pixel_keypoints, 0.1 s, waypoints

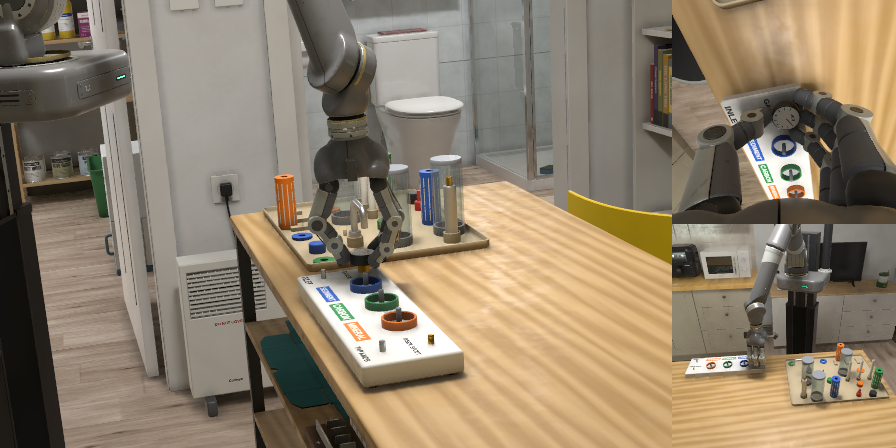R 37 38 1705, 10 96 25, 99 -10 -3, 35, tips 0 -28 176, 30 21 177, 0 31 179, -30 20 177. Base. Camera 534, -7 -97 -25

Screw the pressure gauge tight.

R515422501510537503536535497t500505499i500501500m500492499r500501500 B500500499
